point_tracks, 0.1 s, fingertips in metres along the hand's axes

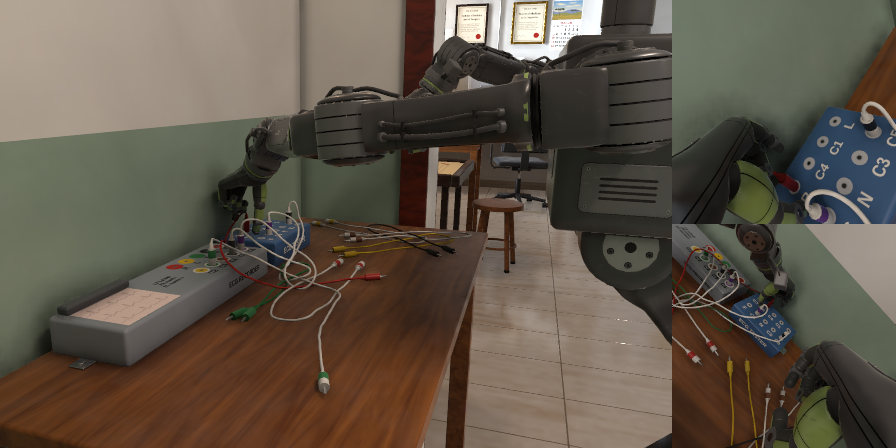R 133 -139 1154, -1 97 23, -99 -4 9, 13, tips 18 27 106, 17 67 108, 6 43 74, -10 40 66, -21 39 59. L -182 -4 1149, -10 93 35, 64 33 -69, 39, tips 15 -13 125, 15 -91 125, 6 -44 76, -10 -40 66, -22 -40 59. Base. Camera 333, 1 -97 -23
0: (402.5, 94.5, 1.126)
1: (408.2, 154.9, 1.152)
2: (392.1, 154.6, 1.155)
3 thumb: (0.018, 0.027, 0.106)
4 index: (0.017, 0.067, 0.108)
5 middle: (0.006, 0.043, 0.074)
6 ring: (-0.010, 0.040, 0.066)
7 little: (-0.021, 0.039, 0.059)
10: (248.0, 163.7, 1.107)
11: (253.5, 225.6, 1.128)
12: (238.0, 216.2, 1.169)
13 thumb: (0.015, -0.013, 0.125)
14 index: (0.015, -0.091, 0.125)
15 middle: (0.006, -0.044, 0.076)
16 ring: (-0.010, -0.040, 0.066)
17 little: (-0.022, -0.040, 0.059)
base: (0.000, 0.000, 0.000)

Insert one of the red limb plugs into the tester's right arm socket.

0: (391.5, 103.0, 1.112)
1: (397.5, 164.2, 1.135)
2: (381.3, 163.5, 1.143)
10: (254.8, 164.4, 1.113)
11: (264.3, 228.4, 1.124)
12: (240.7, 214.4, 1.186)
13 thumb: (0.014, 0.018, 0.120)
14 index: (0.015, -0.090, 0.125)
15 middle: (0.006, -0.044, 0.077)
16 ring: (-0.010, -0.040, 0.065)
17 little: (-0.021, -0.040, 0.059)
base: (0.000, 0.000, 0.001)
